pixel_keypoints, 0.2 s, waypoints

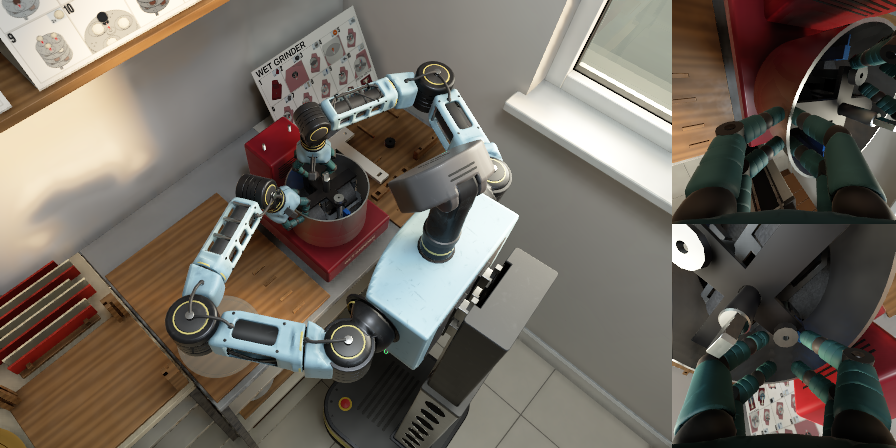R -54 -147 1367, -1 35 94, -100 -1 0, 30, tips 18 -23 131, 19 24 131, -19 16 129, -19 -16 129. L -97 -29 1305, 31 17 93, 62 -78 -6, 0, tips 19 7 131, 19 -6 130, -19 -7 130, -19 7 130. Base. Camera 1311, 1 -52 -85

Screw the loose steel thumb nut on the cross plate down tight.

R477381500487415500470414500t500500500i500499500m500506501r500495501 L440466499463476499458486499t500479488i499526484m499526485r499469478 B500500500
